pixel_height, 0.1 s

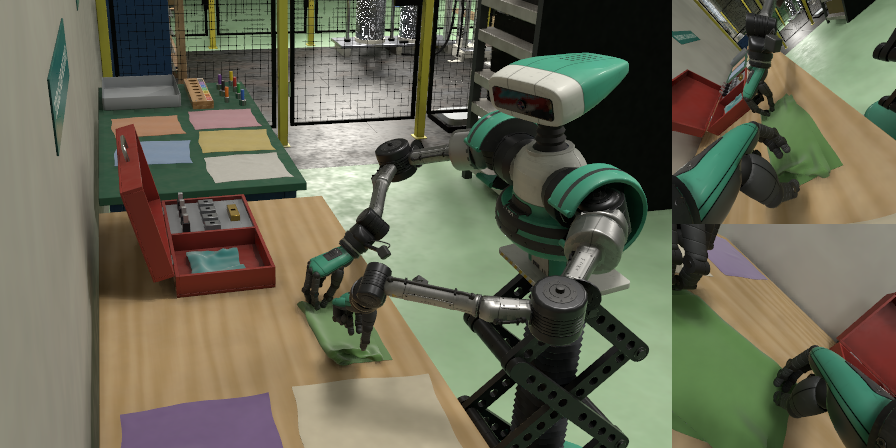R -16 933 1624, -17 98 -7, -89 -18 -42, 4, tips 15 38 125, 24 56 126, 6 56 125, -10 40 66, -22 39 59. L 69 894 1420, -2 100 6, 29 6 -96, 40, tips 15 -19 124, 24 -75 125, 6 -74 125, -10 -40 66, -22 -39 59. Base. Camera 951, 1 41 91, 100 -2 0

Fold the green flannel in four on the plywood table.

R319303015500500500505t498495501i500500500m500500500r500500500l500500500 L359343037500501500499t500500500i500500500m500500499r500500500l500500500 B500500500
